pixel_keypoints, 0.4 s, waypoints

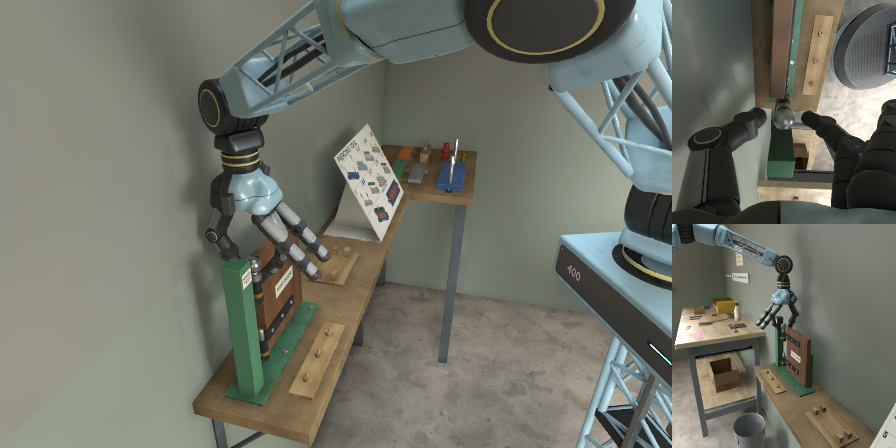R -149 66 799, 2 90 44, 96 10 -25, 48, tips 0 -36 176, 30 124 158, 0 35 178, -30 124 157. Camera 668, -1 -89 -45

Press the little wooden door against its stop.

R408425475398518478435525475t500500500i500501500m500500500r500502498
